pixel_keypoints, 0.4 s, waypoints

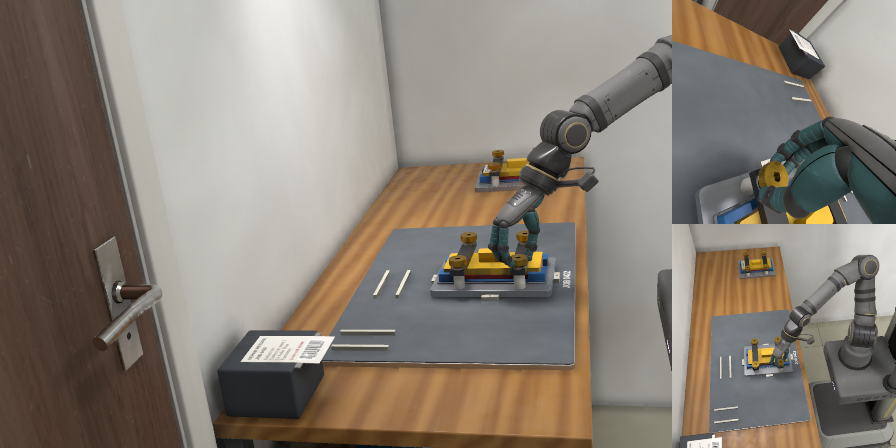R 298 54 1308, 14 94 32, -95 22 -23, 21, tips 13 21 104, 20 55 105, 5 55 105. Base. Camera 1338, -14 -94 -31

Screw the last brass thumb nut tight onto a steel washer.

R674450501688555491673553508t502519494i499489497m500488495 B501500500
